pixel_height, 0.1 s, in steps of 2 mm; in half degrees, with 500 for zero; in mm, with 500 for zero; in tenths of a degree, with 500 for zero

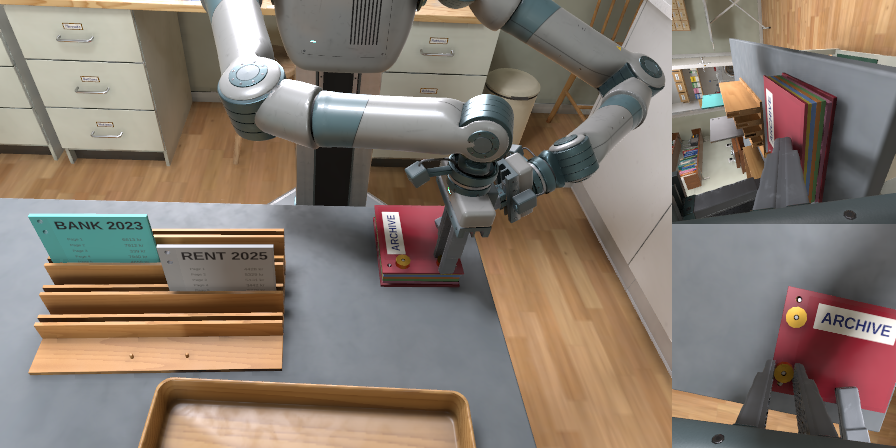R 212 623 548, 0 100 -1, -9 0 100, 24. L 224 626 633, -87 38 -30, 35 92 14, 0. Base. Camera 1479, 3 71 71, 100 -5 0

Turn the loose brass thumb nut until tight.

R444258428500515500491 L441229419503500497501 B500500500
